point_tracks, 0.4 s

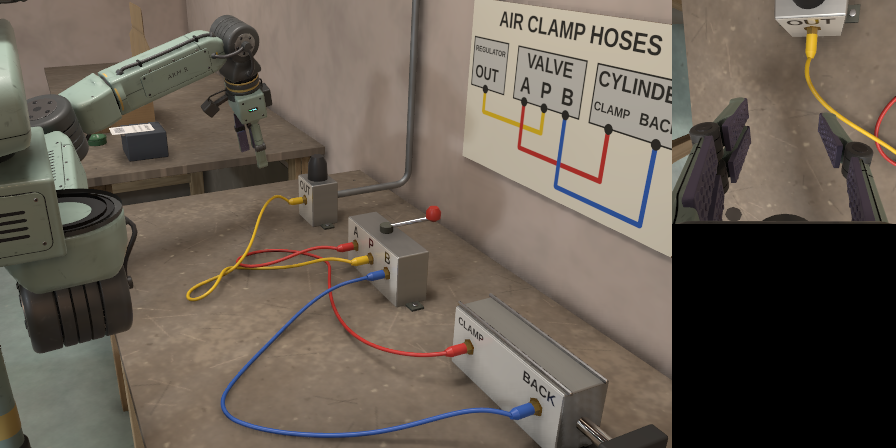R -163 -149 1344, 7 74 67, 43 59 -69, 60. Base. Camera 579, 0 -92 -40
0: (244.8, 98.5, 1.263)
1: (248.0, 139.6, 1.371)
2: (261.4, 159.7, 1.317)
base: (0.000, 0.000, 0.000)

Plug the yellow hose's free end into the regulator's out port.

0: (227.5, 94.1, 1.234)
1: (232.9, 130.0, 1.350)
2: (246.4, 153.6, 1.301)
